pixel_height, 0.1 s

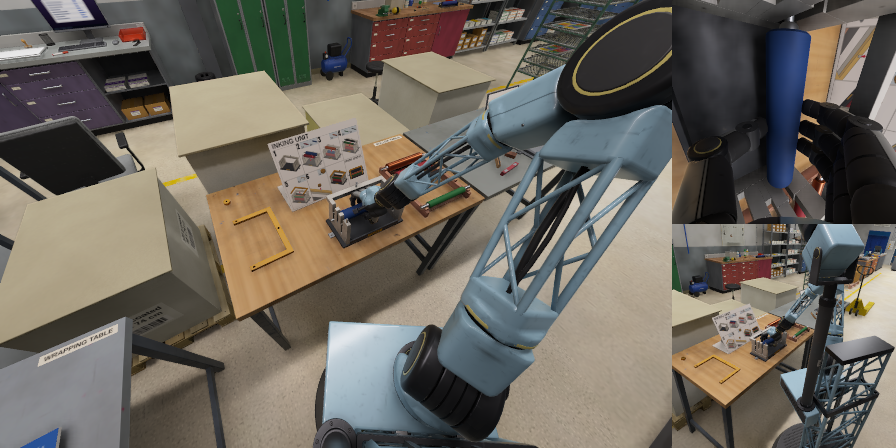R 113 702 637, -26 82 52, -39 -58 72, 39, tips 0 -33 175, 30 29 177, 0 29 177, -30 29 178. Base. Head 3 52. Camera 769, 0 79 62, 100 0 0

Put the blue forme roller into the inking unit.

R362208058500500500485t500530489i500485496m500485496r500484495 B500500500
